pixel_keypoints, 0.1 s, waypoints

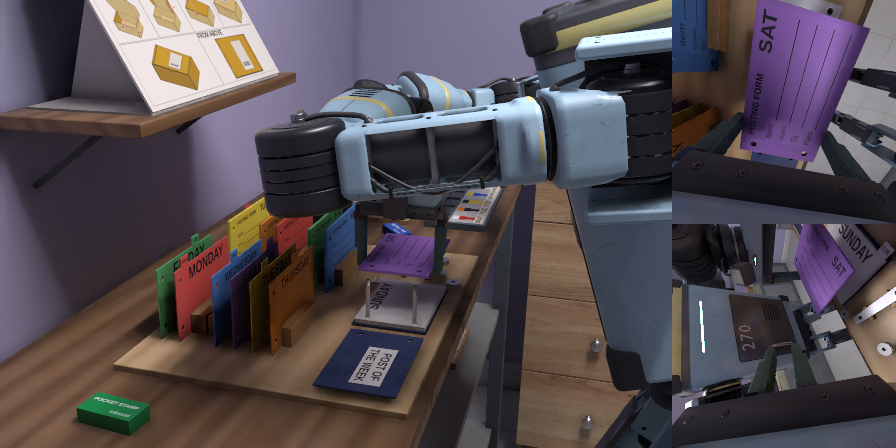R 158 -106 1312, 48 56 -68, -27 83 49, 22. L 94 54 1165, 0 95 31, 95 9 -29, 104. Base. Camera 1357, 0 -95 -31

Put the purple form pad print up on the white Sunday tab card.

R556354501597388500589420500 L561441491598564492523553490 B500500500
